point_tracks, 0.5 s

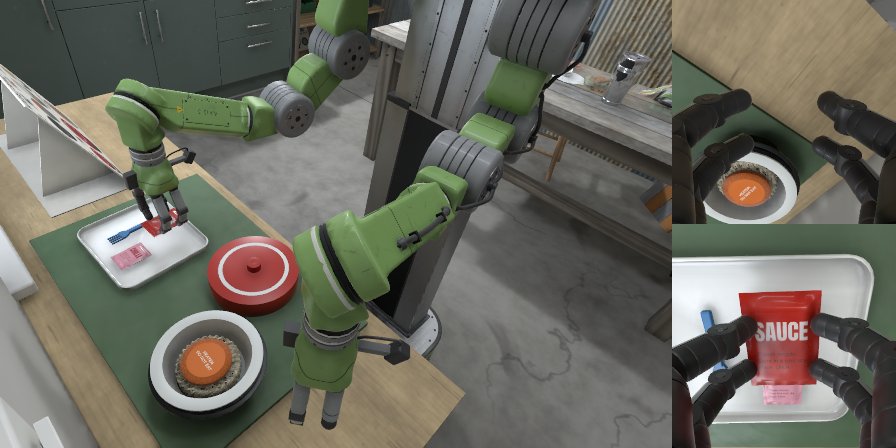R -363 -13 862, -10 73 67, 74 51 -45, 35, tips 18 -25 146, 18 26 146, -18 27 146, -18 -29 147. L -23 216 534, -11 72 68, -15 67 -73, 44, tips 18 30 147, 18 -30 147, -18 -30 146, -18 30 146. Base. Camera 691, 11 -73 -68
0: (151.5, 170.1, 0.781)
1: (155.9, 210.2, 0.874)
2: (170.2, 223.4, 0.850)
3: (0.018, -0.025, 0.146)
4: (0.018, 0.026, 0.146)
5: (-0.018, 0.027, 0.146)
6: (-0.018, -0.029, 0.147)
10: (326.6, 339.9, 0.452)
11: (313.0, 413.0, 0.511)
12: (322.0, 365.5, 0.558)
13: (0.018, 0.030, 0.147)
14: (0.018, -0.030, 0.147)
15: (-0.018, -0.030, 0.146)
16: (-0.018, 0.030, 0.146)
base: (0.000, 0.000, 0.000)

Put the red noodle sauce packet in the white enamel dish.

0: (156.0, 189.5, 0.816)
1: (161.5, 227.5, 0.906)
2: (171.6, 237.1, 0.889)
3: (0.018, -0.023, 0.145)
4: (0.018, 0.020, 0.144)
5: (-0.018, 0.020, 0.144)
6: (-0.018, -0.019, 0.144)
10: (326.5, 340.3, 0.452)
11: (312.9, 413.2, 0.510)
12: (322.0, 365.8, 0.557)
14: (0.018, -0.031, 0.147)
15: (-0.018, -0.031, 0.146)
16: (-0.018, 0.031, 0.146)
